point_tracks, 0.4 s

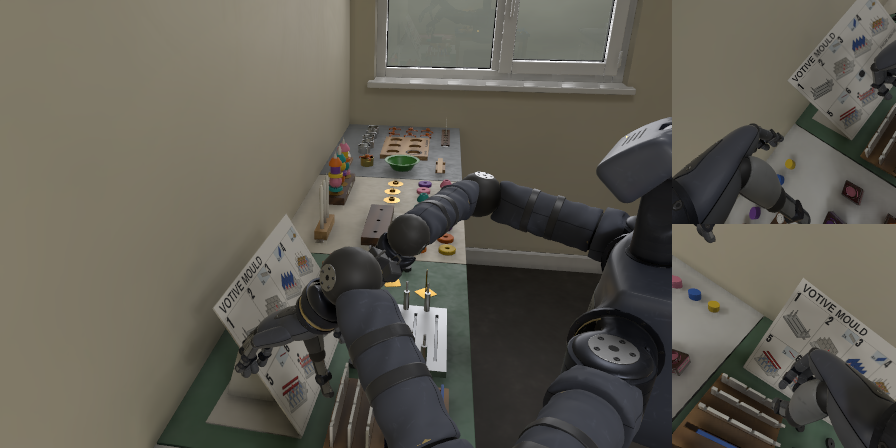R 26 206 1077, 4 95 31, -98 -2 19, 5, tips 15 32 124, 15 62 126, 6 43 74, -10 40 66, -21 39 59. L -62 213 832, 1 91 41, 85 21 -48, 96, tips 15 12 123, 21 -106 124, 4 -106 125, -13 -107 122, -28 -104 102. Base. Camera 813, -1 -91 -41
0: (347.4, 275.3, 1.040)
1: (356.3, 336.3, 1.074)
2: (342.6, 335.5, 1.079)
3: (0.015, 0.032, 0.124)
4: (0.015, 0.062, 0.126)
5: (0.006, 0.043, 0.074)
6: (-0.010, 0.040, 0.066)
7: (-0.021, 0.039, 0.059)
10: (287.4, 301.0, 0.782)
11: (325.6, 388.0, 0.804)
12: (258.4, 360.6, 0.860)
13: (0.015, 0.012, 0.123)
14: (0.021, -0.106, 0.124)
15: (0.004, -0.106, 0.125)
16: (-0.013, -0.107, 0.122)
17: (-0.028, -0.104, 0.102)
base: (0.000, 0.000, 0.000)

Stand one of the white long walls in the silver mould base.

0: (348.4, 282.4, 1.017)
1: (355.4, 341.0, 1.064)
2: (341.4, 339.6, 1.068)
4: (0.016, 0.062, 0.125)
5: (0.006, 0.043, 0.075)
6: (-0.010, 0.040, 0.067)
10: (287.6, 301.2, 0.783)
11: (325.8, 388.2, 0.804)
12: (258.7, 360.9, 0.860)
